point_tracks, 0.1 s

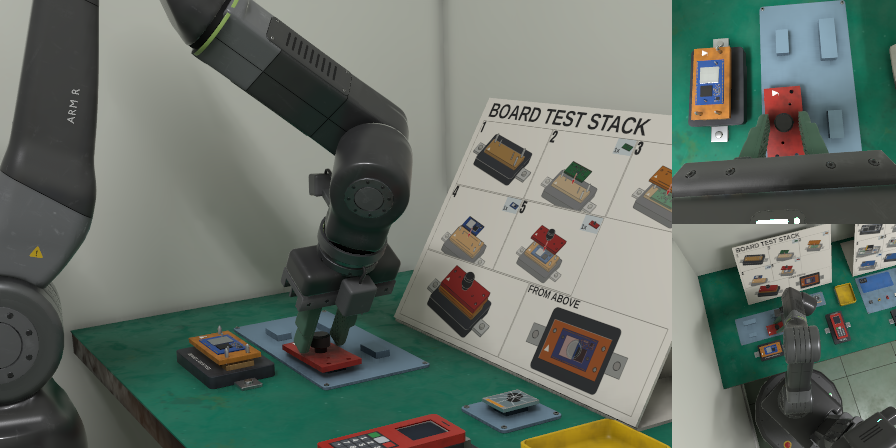R -16 121 1162, -23 75 62, 87 -13 48, 34. Camera 392, -4 -98 -20
0: (346.3, 254.1, 1.087)
1: (298.6, 339.0, 1.149)
2: (342.1, 329.9, 1.175)

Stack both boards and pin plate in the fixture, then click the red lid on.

0: (346.1, 254.5, 1.086)
1: (312.3, 336.5, 1.157)
2: (328.4, 333.1, 1.166)
